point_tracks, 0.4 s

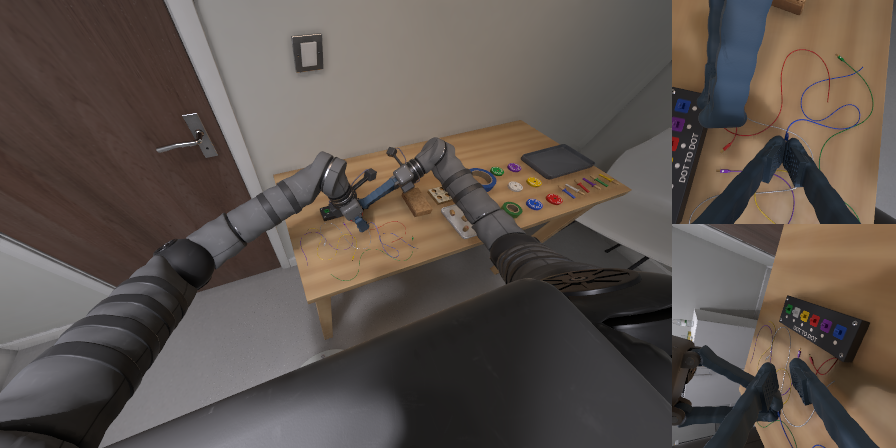R 94 -68 721, -80 54 26, 29 -2 96, 14. L 83 6 698, 41 47 78, 37 69 -62, 0. Camera 618, 0 -59 -80
0: (396.8, 179.9, 0.690)
1: (363.4, 201.6, 0.705)
2: (365.2, 202.4, 0.737)
10: (347.6, 203.9, 0.604)
11: (363.1, 227.0, 0.691)
12: (360.3, 222.5, 0.704)

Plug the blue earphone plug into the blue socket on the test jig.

0: (400.4, 185.9, 0.712)
1: (365.5, 201.5, 0.716)
2: (368.9, 207.9, 0.740)
10: (333.9, 196.5, 0.640)
11: (357.9, 215.4, 0.717)
12: (353.4, 213.9, 0.731)
